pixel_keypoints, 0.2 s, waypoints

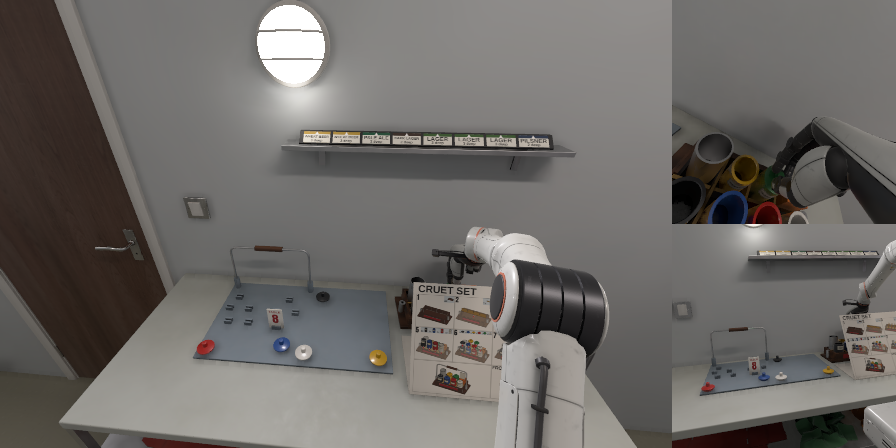R 407 200 988, 5 85 53, 25 -52 82, 3, tips 22 54 177, 34 79 178, 9 80 178, -15 61 79, -31 60 72. Base. Camera 785, 0 -87 -49

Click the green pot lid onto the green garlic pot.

R623545501617588505616584497t500511496i499494498m500493497r500500500l501499500 B500500500
